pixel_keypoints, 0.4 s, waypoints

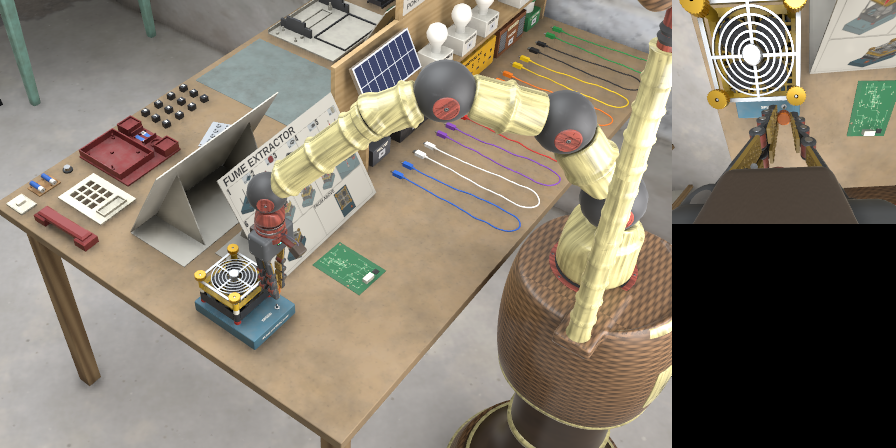R -135 133 1867, 0 71 71, 63 -55 55, 20. Base. Camera 2323, 0 -71 -70

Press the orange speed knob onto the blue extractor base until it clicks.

R436551514436610515444598512 B500500500
